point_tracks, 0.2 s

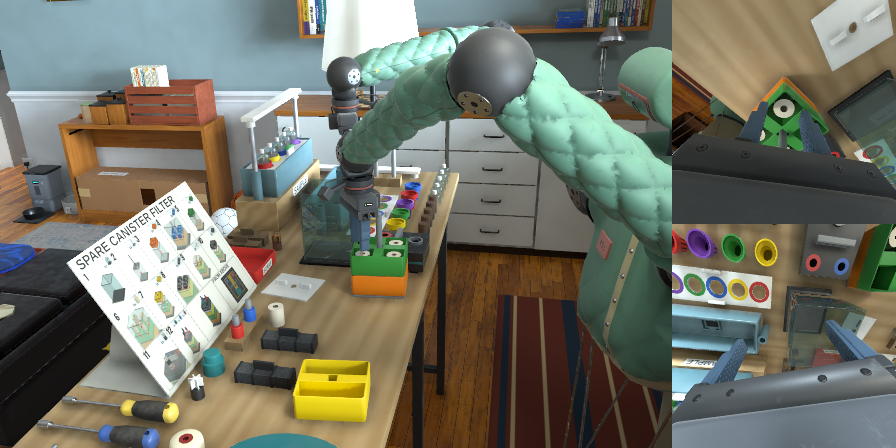R 32 -174 1606, 6 92 39, 7 39 -92, 110. L 53 38 1393, 4 92 39, -34 -35 87, 44. Base. Camera 717, -5 -92 -39
0: (345.1, 109.6, 1.560)
1: (345.2, 148.7, 1.666)
2: (349.6, 163.1, 1.547)
10: (357.2, 189.3, 1.346)
11: (353.5, 234.6, 1.421)
12: (364.3, 245.3, 1.365)
base: (0.000, 0.000, 0.000)

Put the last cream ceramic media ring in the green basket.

0: (345.2, 109.5, 1.559)
1: (345.3, 148.6, 1.666)
2: (349.7, 163.1, 1.546)
10: (342.7, 187.5, 1.325)
11: (339.7, 233.6, 1.399)
12: (350.1, 244.5, 1.343)
